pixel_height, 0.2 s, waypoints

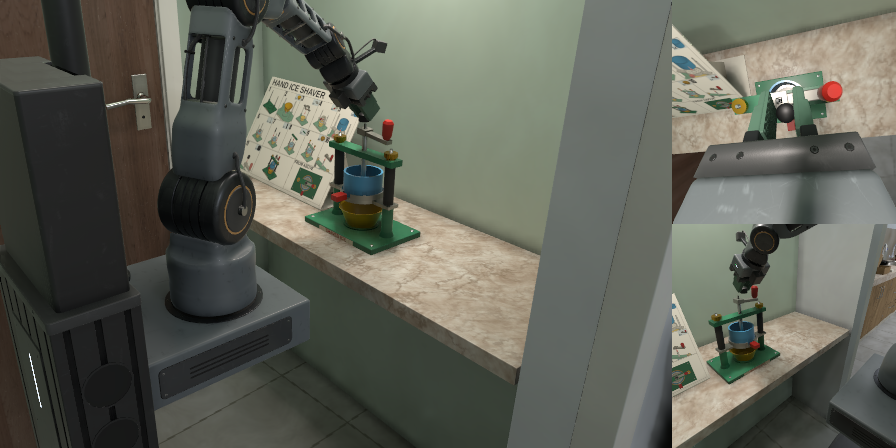R 72 297 1305, 50 75 43, 65 0 -76, 23. Base. Camera 591, 1 40 92, 100 -2 0

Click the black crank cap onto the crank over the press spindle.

R365109293500501501477 B500500500
